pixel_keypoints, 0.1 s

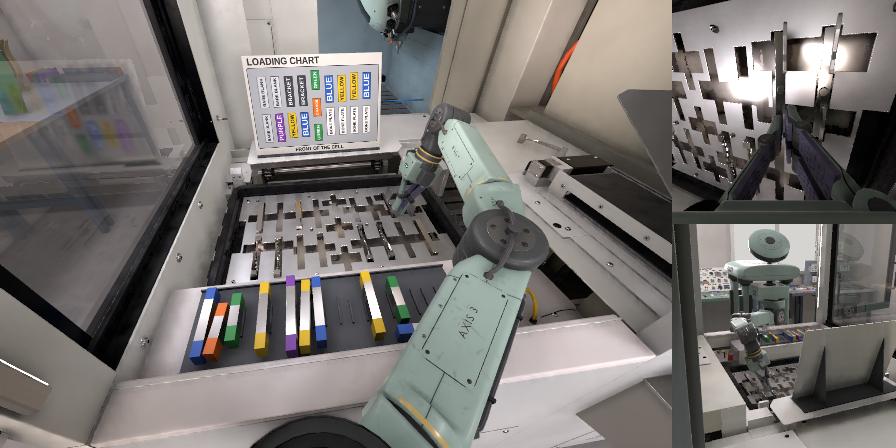R 177 -51 758, -33 74 59, 93 16 32, 3. Base. Head -8 41. Camera 542, 0 -75 -66

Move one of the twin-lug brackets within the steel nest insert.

R579415494559471501564472496 B500500500
